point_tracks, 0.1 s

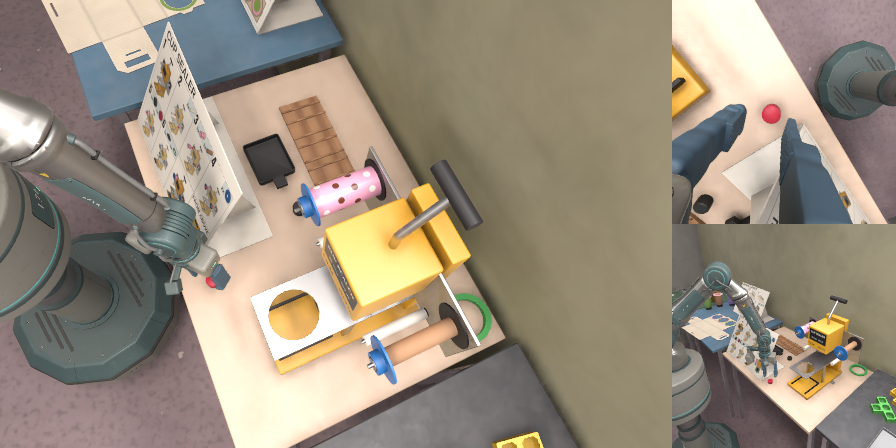R -288 96 949, -8 37 93, -90 -43 10, 47. Base. Camera 1763, 7 -37 -93
0: (185.0, 250.8, 0.838)
1: (212.1, 275.7, 0.946)
2: (184.4, 261.7, 0.952)
base: (0.000, 0.000, 0.000)

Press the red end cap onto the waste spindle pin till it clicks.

0: (189.1, 254.4, 0.861)
1: (215.1, 278.3, 0.969)
2: (187.9, 264.8, 0.975)
